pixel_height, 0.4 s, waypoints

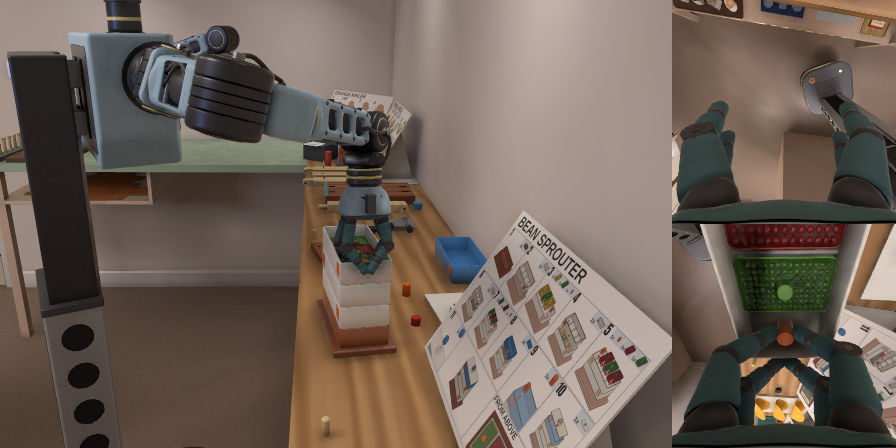R 54 371 874, 3 99 -16, 98 0 18, 12, tips 19 -13 130, 19 16 131, -19 6 131, -19 -5 131. L -291 241 1517, 0 100 0, 16 0 -99, 112, tips 19 66 131, 19 -66 131, -19 -66 131, -19 66 131. Base. Camera 543, 0 32 95, 100 -1 0

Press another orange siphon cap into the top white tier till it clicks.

R364267165500500500488t500513495i500479491m500479488r500520489 L226124302500500500500i500500500m500500500 B500500500
